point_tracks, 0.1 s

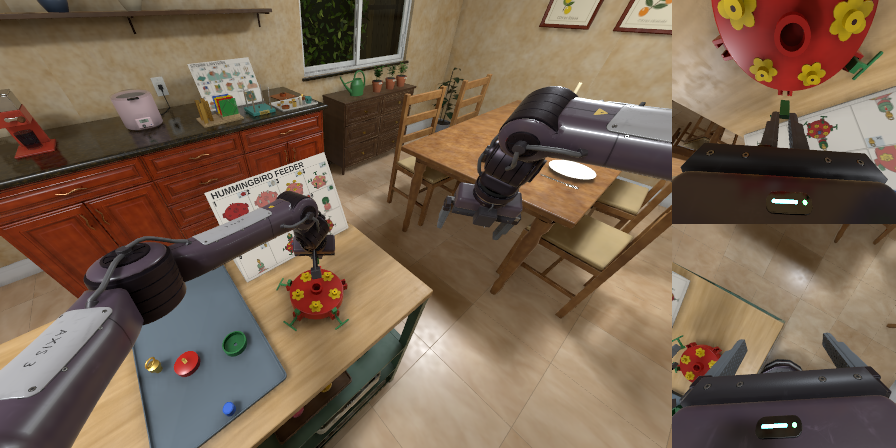R 305 9 584, 9 53 84, 95 22 -24, 110. L -60 96 782, -2 39 92, -100 2 -3, 13. Base. Camera 678, 0 -75 -66
0: (489.4, 194.4, 0.482)
1: (437.8, 220.9, 0.599)
2: (498.3, 233.3, 0.568)
10: (312.9, 241.7, 0.672)
11: (310.1, 254.2, 0.782)
12: (320.7, 254.0, 0.783)
base: (0.000, 0.000, 0.000)

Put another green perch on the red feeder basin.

0: (489.4, 194.4, 0.482)
1: (437.8, 221.0, 0.599)
2: (498.3, 233.3, 0.568)
10: (312.9, 244.0, 0.677)
11: (310.8, 256.2, 0.787)
12: (320.2, 255.9, 0.788)
